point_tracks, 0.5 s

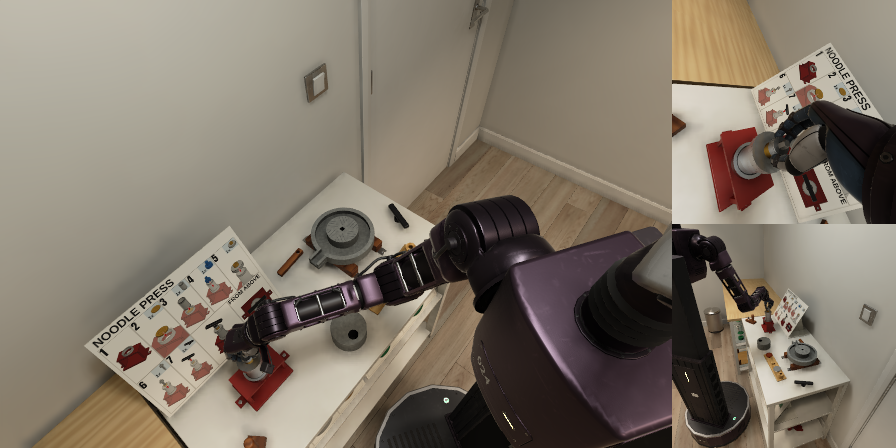R -209 305 924, 7 60 80, -100 -1 10, 18, tips 10 23 104, 20 54 104, 5 53 105, -8 34 49, -18 33 44. Base. Camera 1097, -7 -59 -80
0: (230.2, 335.6, 0.828)
1: (252.9, 355.1, 0.922)
2: (236.9, 354.4, 0.926)
3: (0.010, 0.023, 0.104)
4: (0.020, 0.054, 0.104)
5: (0.005, 0.053, 0.105)
6: (-0.008, 0.034, 0.049)
7: (-0.018, 0.033, 0.044)
base: (0.000, 0.000, 0.000)

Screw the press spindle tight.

0: (230.2, 336.2, 0.827)
1: (247.9, 358.0, 0.919)
2: (241.5, 352.0, 0.929)
3: (0.017, 0.041, 0.098)
4: (0.019, 0.046, 0.102)
5: (0.005, 0.042, 0.100)
6: (-0.009, 0.036, 0.047)
7: (-0.018, 0.035, 0.043)
